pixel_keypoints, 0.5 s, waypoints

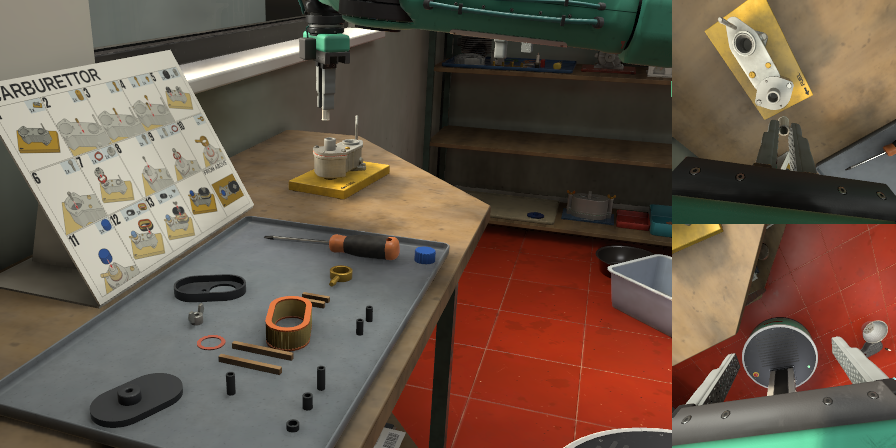R 335 -330 1327, -1 94 34, 60 -27 75, 110. L -18 -221 1277, -1 94 34, 38 31 -87, 13. Base. Camera 404, 1 -94 -34

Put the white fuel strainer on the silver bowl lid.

R682141500 L493238525495338530491335521 B500500500
